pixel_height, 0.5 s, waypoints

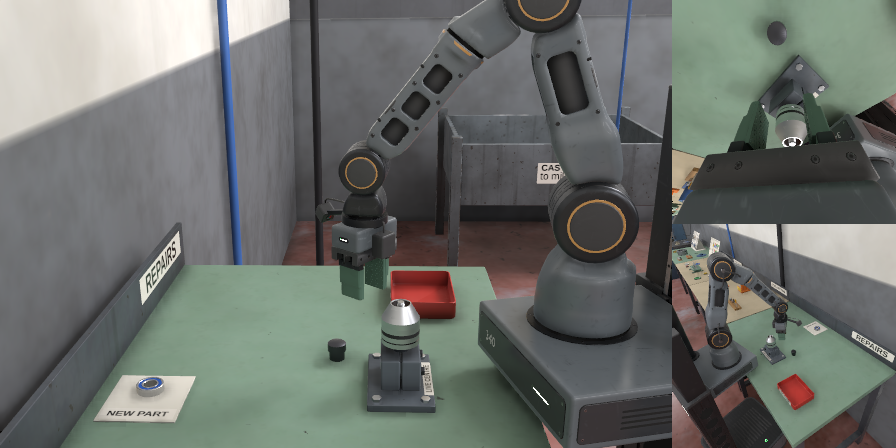R 38 452 1076, -1 100 1, 67 0 75, 45. Base. Camera 603, 0 31 95, 100 1 0

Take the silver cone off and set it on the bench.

R400303137500501500530 B500500500
